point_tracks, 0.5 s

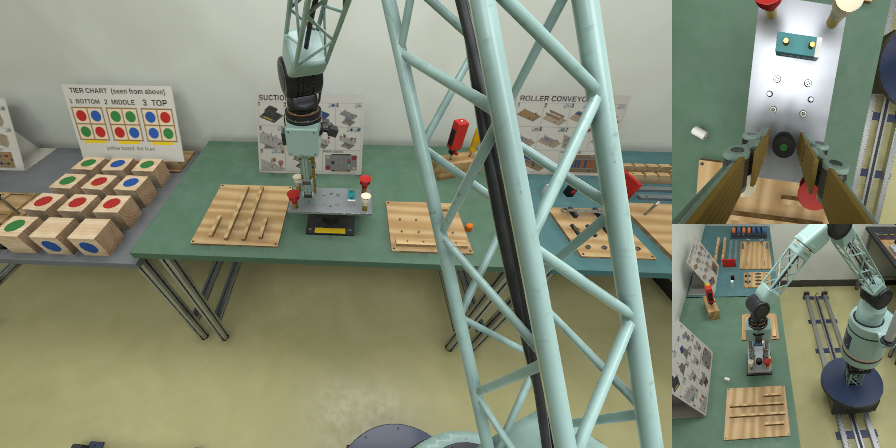R -81 -102 870, 0 69 72, -5 72 -69, 42. Camera 673, 0 -69 -72
0: (306.4, 157.8, 0.784)
1: (310.3, 184.5, 0.892)
2: (308.1, 197.2, 0.849)

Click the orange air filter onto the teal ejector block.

0: (319.2, 141.8, 0.743)
1: (322.4, 171.7, 0.851)
2: (320.7, 184.4, 0.808)
